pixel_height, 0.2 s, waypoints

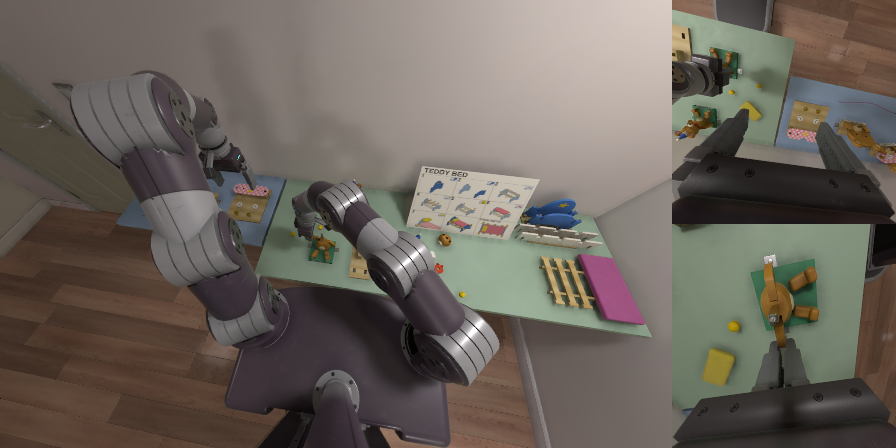R -107 807 420, -2 100 0, -16 -1 -99, 9. L -303 525 456, 0 100 0, -99 0 14, 94. Base. Camera 909, 0 86 51, 100 0 0

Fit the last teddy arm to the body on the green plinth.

R310235101500500500491 L235182383 B500500500
